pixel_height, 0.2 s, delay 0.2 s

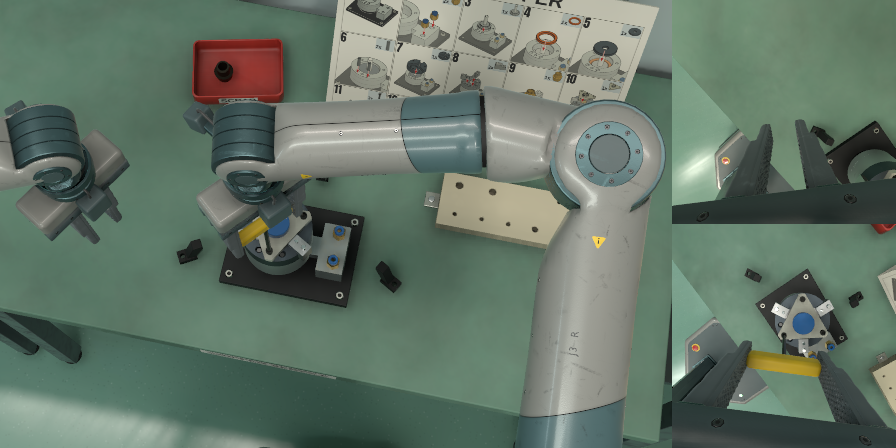R -79 1108 371, 0 100 0, 80 0 60, 79. L -299 1169 395, 0 100 0, 66 0 75, 29. Base. Camera 1328, 1 95 32, 100 -1 0

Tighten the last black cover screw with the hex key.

R264227211500498500490 L100222159 B500500500
